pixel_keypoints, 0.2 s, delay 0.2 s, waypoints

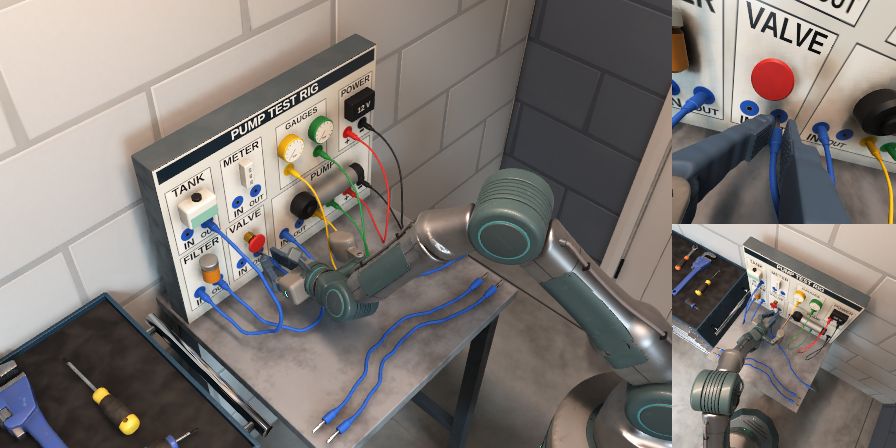R -126 67 1472, -62 -27 74, 74 -51 44, 13. Base. Camera 2057, 0 -70 -71

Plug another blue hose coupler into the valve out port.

R467569505430545506437537503 B501500499
